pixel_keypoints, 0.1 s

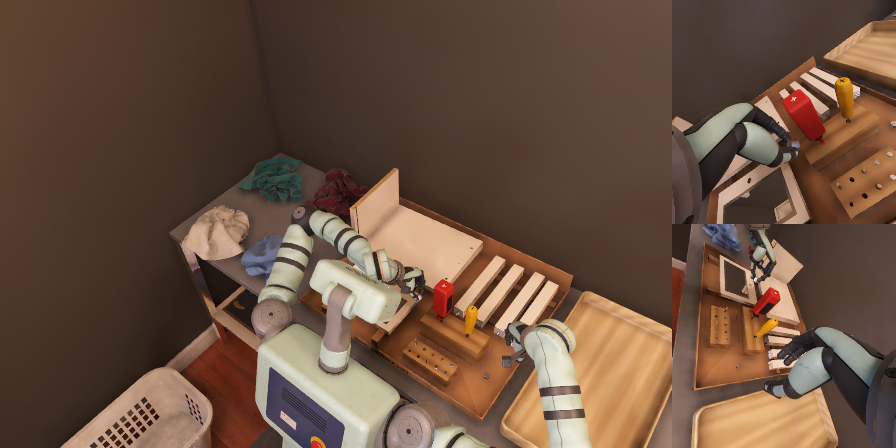R 405 288 1201, 9 72 69, -7 -69 72, 34, tips 12 16 105, 18 63 105, 3 63 105. L 223 192 1441, 28 80 53, -65 56 -50, 2, tips 13 -30 104, 13 -52 105, 6 -37 55. Base. Camera 1373, -9 -72 -69

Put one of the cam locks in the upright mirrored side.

R684641500680703500672672500t500500500i500500500m499500500 L571553500579605501581600499t501494498i501505499m500500500 B514548500
